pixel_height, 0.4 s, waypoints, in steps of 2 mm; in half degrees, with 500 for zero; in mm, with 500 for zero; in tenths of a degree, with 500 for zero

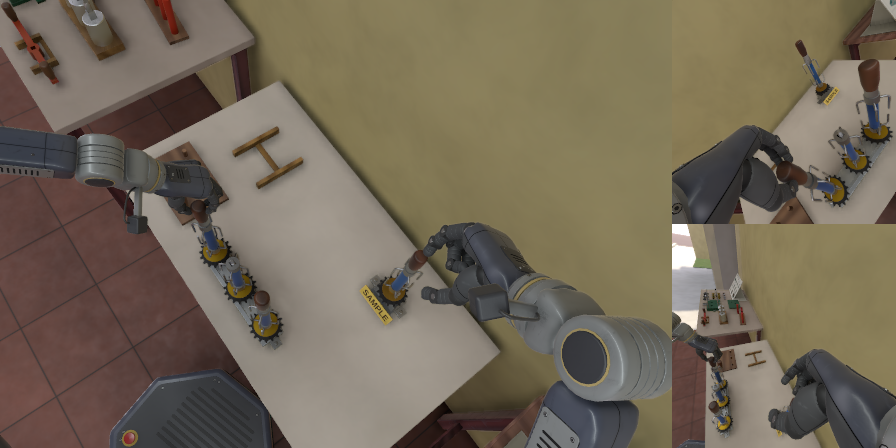R 175 555 175, -43 90 5, 12 0 99, 24, tips 15 20 124, 15 74 125, 7 43 74, -10 40 66, -22 39 60. L -179 884 392, 0 100 0, -95 0 -31, 22, tips 16 -27 124, 24 -63 125, 6 -64 125, -10 -42 56, -22 -41 51. Base. Camera 1946, 9 92 38, 99 -10 0

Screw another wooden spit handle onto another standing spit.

R431270696500500500501t500500500i500499500m500500500r500500500l500500499 L198206531500541500485t500483495i499508497m500508496r500500500l500500500 B500500500
